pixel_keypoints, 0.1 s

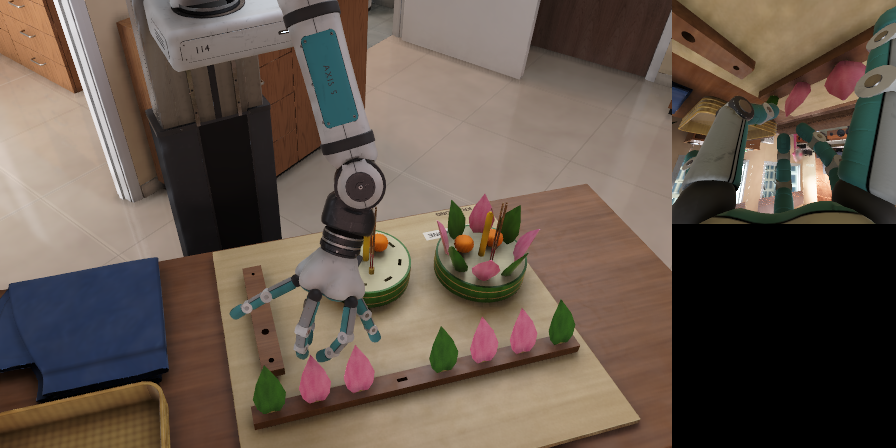R -38 179 846, -28 94 19, 24 26 -93, 31, tips 0 -23 146, 113 -37 129, 14 20 147, -14 19 147, -113 -37 129. Base. Camera 818, -1 -75 -67

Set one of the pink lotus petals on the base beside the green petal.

R496570502472670499477692504t500501500i499500501m499498500r501498500l500500501 B500500500
